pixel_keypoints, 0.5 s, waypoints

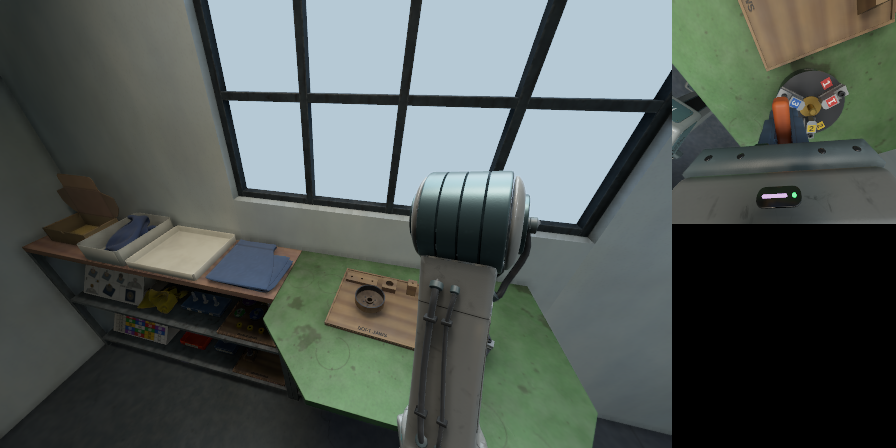R 323 257 665, 0 84 54, 54 -46 71, 15. Base. Camera 735, 0 -85 -53

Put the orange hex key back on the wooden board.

R630586491617637499617629484 B500500500
